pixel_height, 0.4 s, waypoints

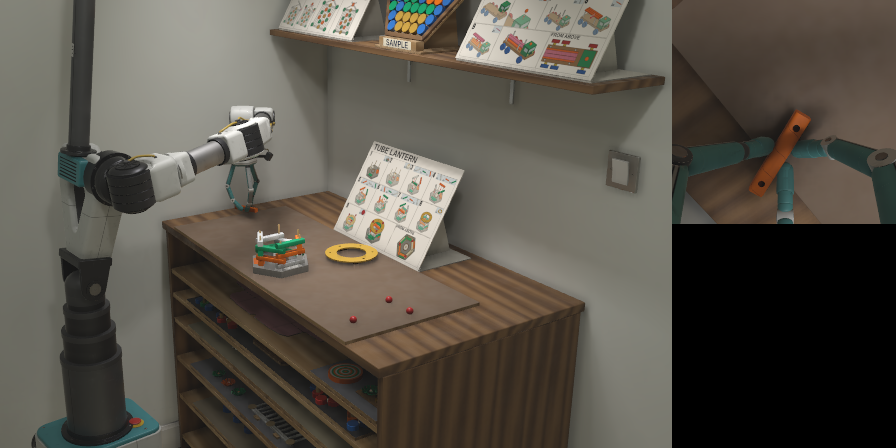R -292 826 2647, 1 100 0, -56 0 -83, 16, tips 0 -16 200, 10 8 199, -11 8 199. Base. Camera 863, 0 32 95, 100 0 0

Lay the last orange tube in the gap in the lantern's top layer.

R252201082500496501485t500505499i498495499m500496499 B500500500
